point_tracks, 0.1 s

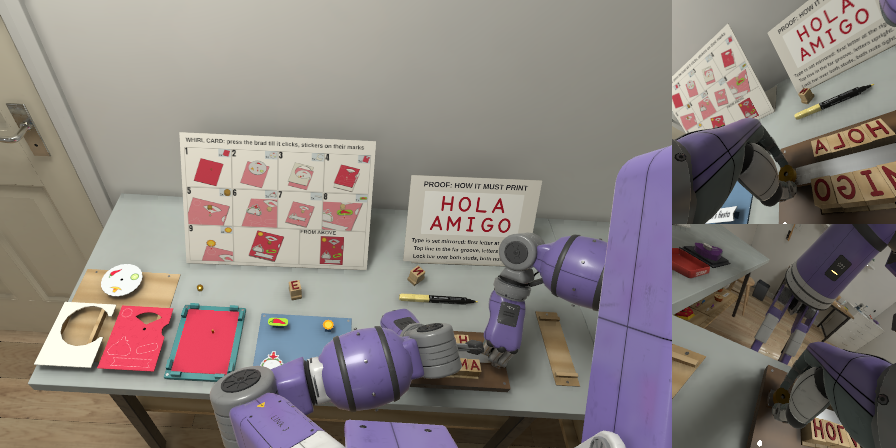R 318 257 936, -4 67 74, -28 71 -65, 9, tips 14 31 124, 15 65 125, 7 44 69, -10 41 61. L 127 245 935, -5 67 74, 29 72 -63, 10, tips 14 -28 124, 15 -63 124, 6 -43 69, -10 -40 61. Base. Camera 894, 5 -67 -74
0: (514.8, 321.4, 0.847)
1: (495.5, 346.0, 0.945)
2: (494.6, 358.8, 0.927)
3: (0.014, 0.031, 0.124)
4: (0.015, 0.065, 0.125)
5: (0.007, 0.044, 0.069)
6: (-0.010, 0.041, 0.061)
10: (408.9, 314.9, 0.846)
11: (401.8, 353.4, 0.925)
12: (396.1, 339.9, 0.944)
13: (0.014, -0.028, 0.124)
14: (0.015, -0.063, 0.124)
15: (0.006, -0.043, 0.069)
16: (-0.010, -0.040, 0.061)
base: (0.000, 0.000, 0.000)

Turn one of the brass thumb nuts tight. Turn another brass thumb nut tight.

0: (515.2, 321.8, 0.846)
1: (497.8, 349.3, 0.941)
2: (492.3, 355.6, 0.931)
3: (0.017, 0.047, 0.118)
4: (0.018, 0.048, 0.119)
5: (0.007, 0.044, 0.066)
6: (-0.010, 0.041, 0.060)
10: (408.4, 314.8, 0.846)
11: (398.0, 351.1, 0.929)
12: (399.3, 342.1, 0.942)
13: (0.016, -0.047, 0.119)
14: (0.018, -0.047, 0.119)
15: (0.006, -0.043, 0.066)
16: (-0.010, -0.040, 0.060)
